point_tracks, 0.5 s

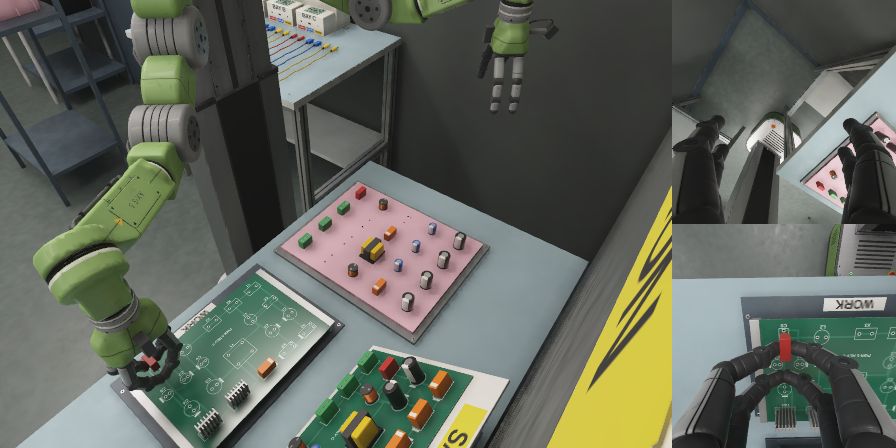R -277 221 686, 3 69 72, 63 -57 52, 5, tips 18 -9 145, 18 12 146, -18 4 145, -18 -5 145. L 344 -289 959, 3 70 71, -5 71 -70, 126, tips 18 74 147, 18 -74 147, -18 -74 147, -18 74 147. Base. Camera 682, -3 -70 -71
0: (125.4, 325.3, 0.600)
1: (147.5, 372.8, 0.679)
2: (161.2, 360.8, 0.692)
3: (0.018, -0.009, 0.145)
4: (0.018, 0.012, 0.146)
5: (-0.018, 0.004, 0.145)
6: (-0.018, -0.005, 0.145)
10: (508.6, 32.0, 0.874)
11: (502.5, 106.2, 0.908)
12: (488.5, 72.2, 1.010)
13: (0.018, 0.074, 0.147)
14: (0.018, -0.074, 0.147)
15: (-0.018, -0.074, 0.147)
16: (-0.018, 0.074, 0.147)
base: (0.000, 0.000, 0.000)

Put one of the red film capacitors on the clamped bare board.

0: (128.8, 331.4, 0.610)
1: (151.3, 376.9, 0.690)
2: (162.1, 367.3, 0.701)
3: (0.018, 0.021, 0.125)
4: (0.018, -0.032, 0.113)
5: (-0.018, -0.038, 0.109)
6: (-0.018, 0.035, 0.112)
10: (508.8, 32.1, 0.874)
11: (502.6, 106.3, 0.908)
12: (488.6, 72.2, 1.011)
